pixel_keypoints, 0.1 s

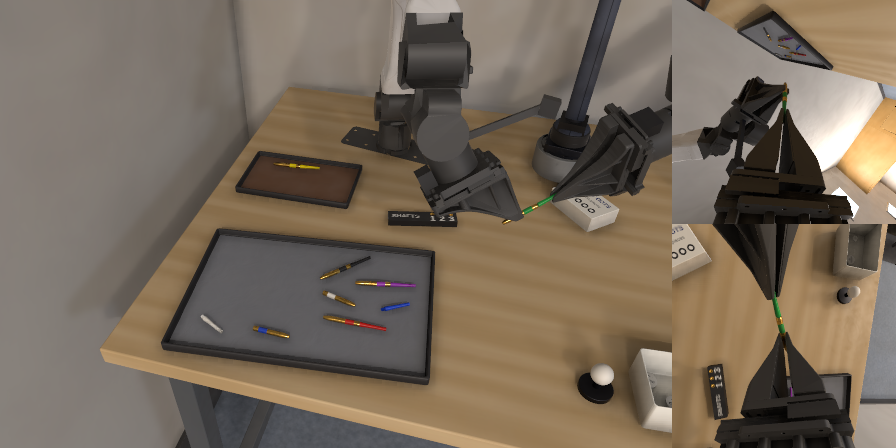R 236 -17 757, 49 80 36, 5 38 -92, 6. L 293 -39 752, -92 39 -1, 34 77 -54, 4. Camera 1398, 0 -77 -64

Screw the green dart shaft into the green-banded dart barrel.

R641364500673476497679484503 L811410487725461496718451501
